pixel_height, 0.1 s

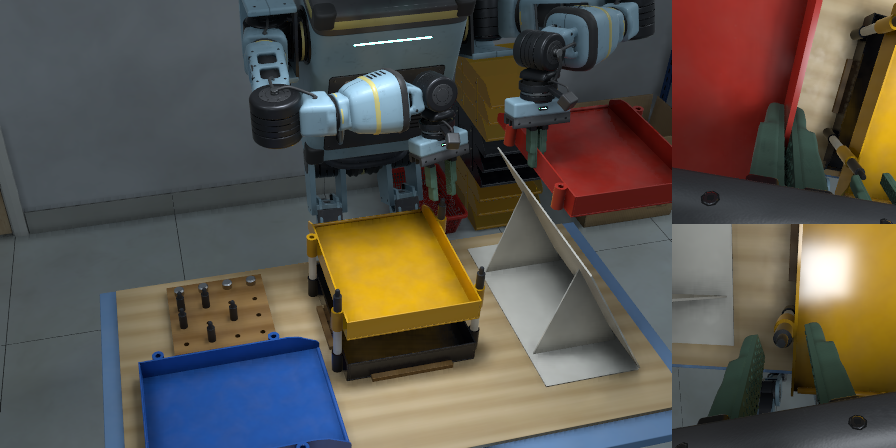R 214 1010 1439, 12 97 -23, -88 0 -47, 32. L 377 903 1388, 6 97 -25, -97 0 -23, 3. Base. Camera 1240, 0 60 80, 100 0 0

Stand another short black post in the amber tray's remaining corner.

R431174275500500500500 L535159338500500499498 B500500500
